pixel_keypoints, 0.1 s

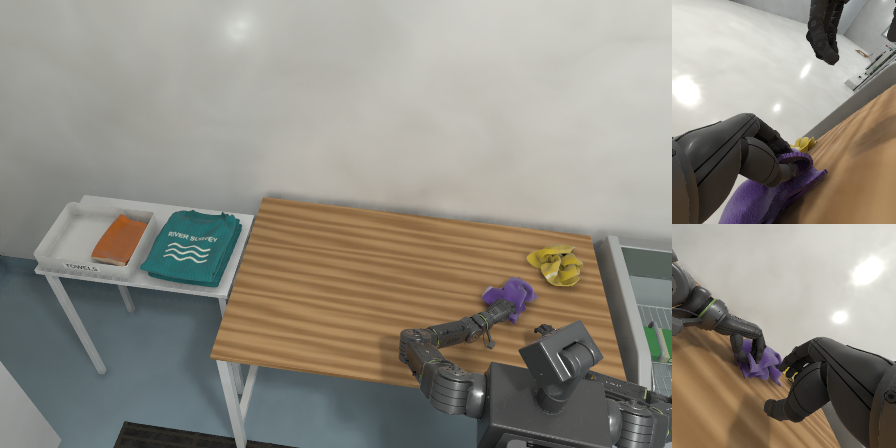R 672 382 1841, -9 10 99, -6 -99 10, 40, tips 13 13 104, 18 65 105, 3 65 106, -11 66 102, -23 67 92. L 623 314 1963, 67 13 73, -54 77 35, 5, tips 13 -28 104, 18 -46 106, 3 -46 105, -11 -43 103, -23 -47 92. Base. Camera 1651, 3 -69 -72

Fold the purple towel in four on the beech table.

R717676500701686500699655500t500500500i500500500m500500500r500500500l500500500 L658630500673632499675629501t500496500i500506499m500505499r500504499l500506500 B500500500
